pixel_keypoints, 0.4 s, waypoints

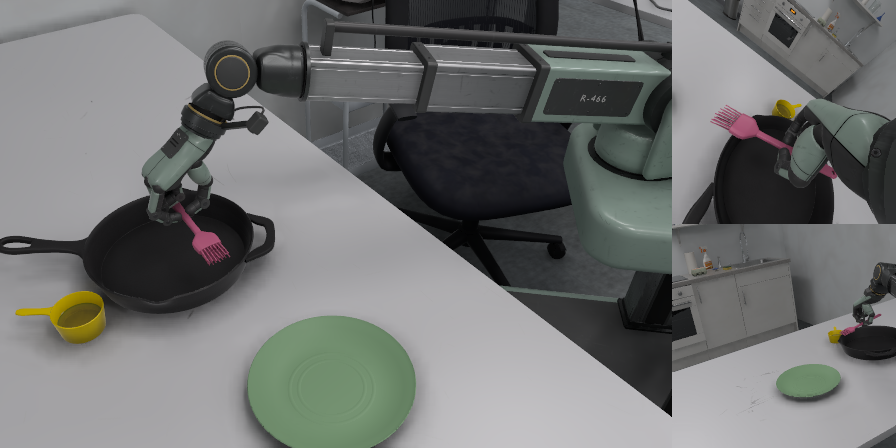R -225 -7 923, 0 77 63, -81 37 -46, 0, tips 18 36 105, 19 57 107, 6 45 63, -11 43 55. Camera 695, 0 -77 -63

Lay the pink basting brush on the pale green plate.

R413468395426570404416578405t501506497i501493497m500499500r500500500
